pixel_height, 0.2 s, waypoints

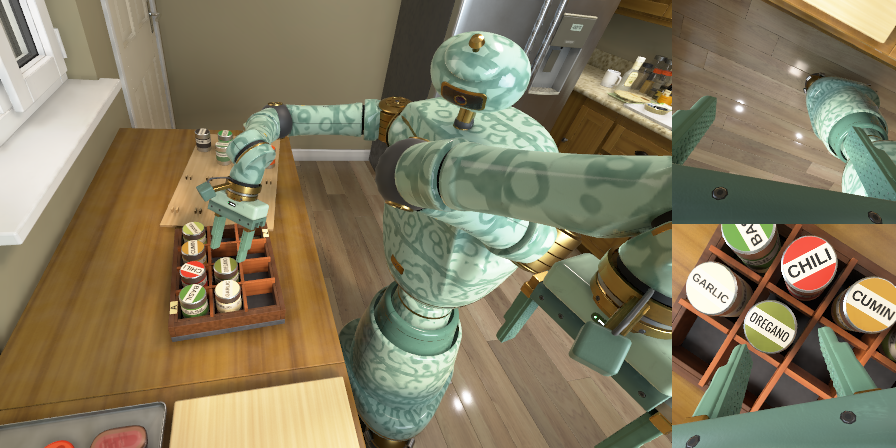R -158 542 550, -19 93 -33, -88 -1 48, 58. L 254 312 174, 0 100 0, -40 0 91, 110. Base. Camera 649, 8 63 77, 99 -13 0

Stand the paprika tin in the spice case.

R234229112500499499500 L552379338500500500500 B500500500
